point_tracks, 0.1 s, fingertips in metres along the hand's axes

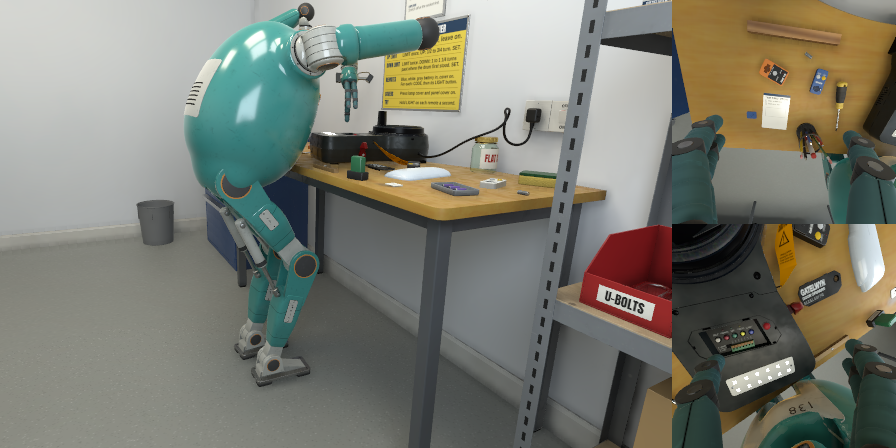R 46 -386 1497, 0 100 -6, 8 -6 -100, 126, tips 0 -75 146, 12 74 146, -12 74 147. L -133 -656 1879, -3 96 26, 50 24 -83, 126, tips 0 75 145, 12 -74 147, -12 -74 147. Base. Camera 936, 3 -97 -26
0: (348.3, 76.2, 1.504)
1: (346.1, 116.8, 1.570)
2: (350.9, 103.5, 1.425)
3 thumb: (0.000, -0.075, 0.146)
4 index: (0.012, 0.074, 0.146)
5 middle: (-0.012, 0.074, 0.147)
10: (304.5, 40.7, 1.848)
11: (311.8, 69.8, 1.818)
12: (296.9, 71.4, 1.940)
13 thumb: (0.000, 0.075, 0.145)
14 index: (0.012, -0.074, 0.147)
15 middle: (-0.012, -0.074, 0.147)
base: (0.000, 0.000, 0.000)

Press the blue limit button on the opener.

0: (345.4, 79.8, 1.513)
1: (343.3, 119.9, 1.580)
2: (347.6, 107.4, 1.435)
10: (304.5, 40.6, 1.847)
11: (311.8, 69.7, 1.818)
12: (296.9, 71.3, 1.940)
